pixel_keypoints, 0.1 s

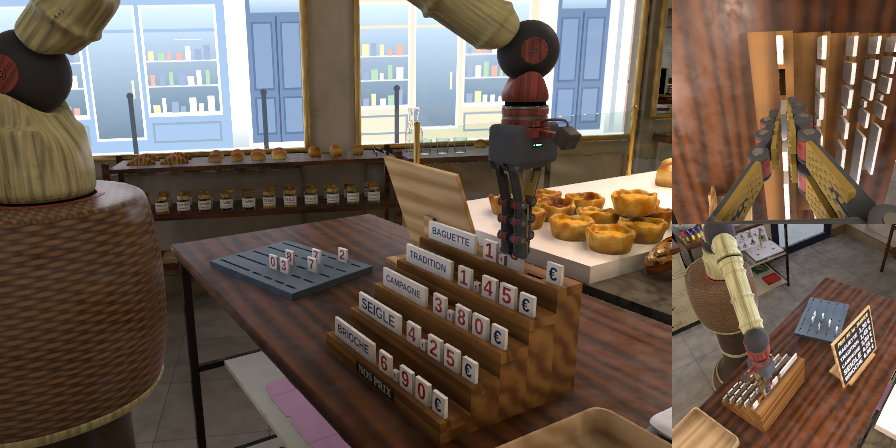R 275 29 876, 3 97 26, -88 15 -45, 5. Base. Camera 473, -2 -97 -25

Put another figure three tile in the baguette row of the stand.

R684415502685531501675534503 B500500500
